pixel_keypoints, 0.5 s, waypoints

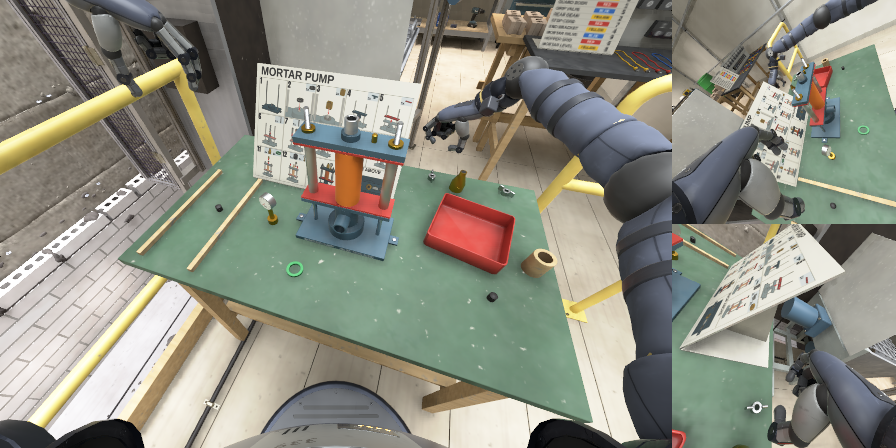R 284 -207 682, 0 64 77, -73 -52 43, 22, tips 17 21 107, 17 72 108, 6 43 74, -10 40 66, -21 39 59. L -279 -227 408, 0 64 77, -94 26 -22, 70, tips 15 -4 125, 24 -89 125, 7 -89 125, -10 -40 66, -21 -39 59. Base. Camera 1261, 0 -64 -77

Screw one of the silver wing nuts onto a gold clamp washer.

R616333532609401526593390531t500499500m500501500r500500500l501500499 L278142499295296498358284501t500500500i500499500m500499500r500500500l500499499 B501500500
